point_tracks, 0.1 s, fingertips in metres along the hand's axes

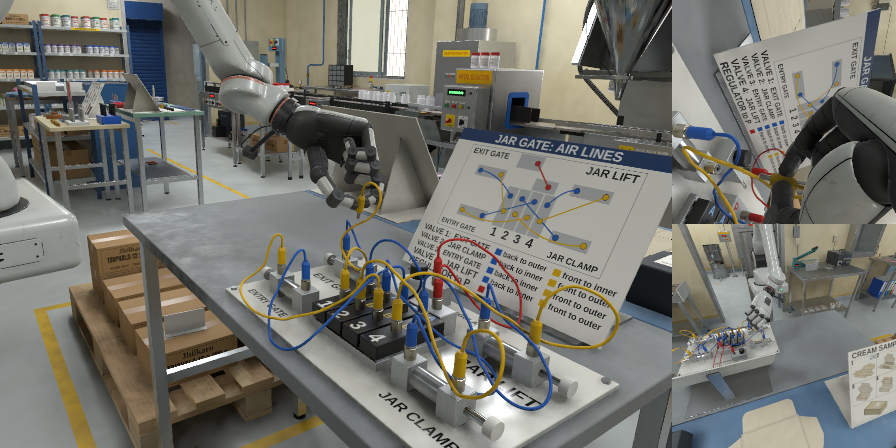R 46 -29 889, 36 84 -42, 87 -14 47, 0, tips 25 52 154, 26 79 157, 9 64 88, -14 61 80, -31 59 72. Base. Camera 390, 2 -96 -29
0: (336.5, 150.1, 0.939)
1: (357.0, 206.5, 0.884)
2: (367.1, 205.0, 0.894)
3 thumb: (0.025, 0.052, 0.154)
4 index: (0.026, 0.079, 0.157)
5 middle: (0.009, 0.064, 0.088)
6 ring: (-0.014, 0.061, 0.080)
7 little: (-0.031, 0.059, 0.072)
base: (0.000, 0.000, 0.000)

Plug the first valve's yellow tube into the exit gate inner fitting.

0: (346.6, 174.5, 0.950)
1: (369.4, 227.3, 0.885)
2: (379.5, 225.7, 0.894)
3 thumb: (0.028, 0.075, 0.142)
4 index: (0.031, 0.058, 0.144)
6 ring: (-0.014, 0.061, 0.079)
7 little: (-0.030, 0.059, 0.072)
